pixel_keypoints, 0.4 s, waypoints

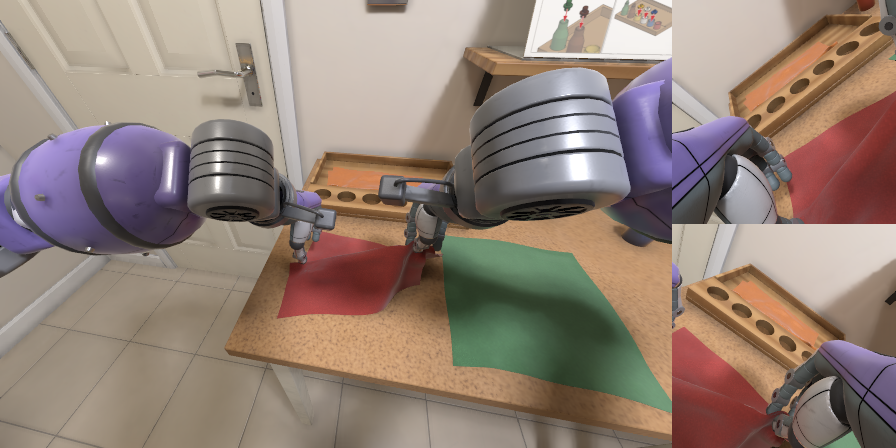R 124 32 354, 0 74 67, 16 -66 73, 0, tips 16 46 121, 26 55 125, 4 56 124, -12 51 122. L -49 37 408, 0 74 67, -24 65 -72, 37, tips 15 -21 124, 21 -73 125, 4 -73 125, -13 -74 121. Base. Head 8 42. Camera 361, 0 -74 -67

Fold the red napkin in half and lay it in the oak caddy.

R604426501582540497581522506t503522488i494483492m500492496r500500500 L468469559466573532480525561t500511500i500491500m500490500r500490500 B500500500
